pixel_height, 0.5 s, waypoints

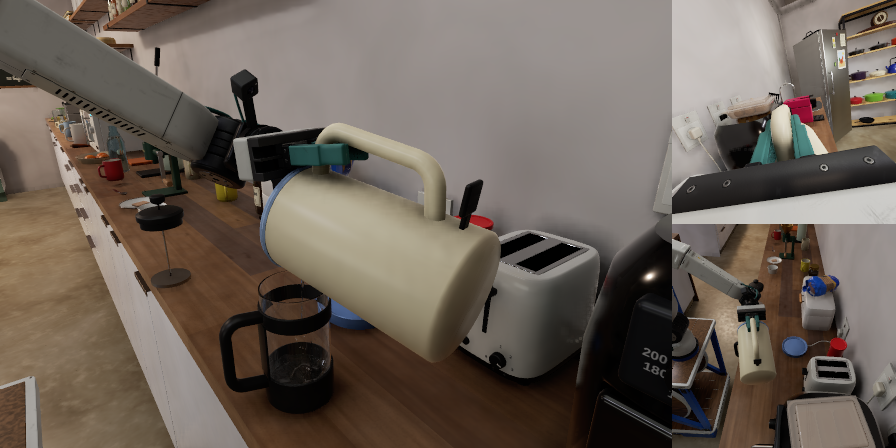R 10 76 430, 73 -11 -67, -68 0 -74, 20. Camera 436, -1 34 94, 100 2 0

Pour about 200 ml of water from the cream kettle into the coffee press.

R341145367495500495481
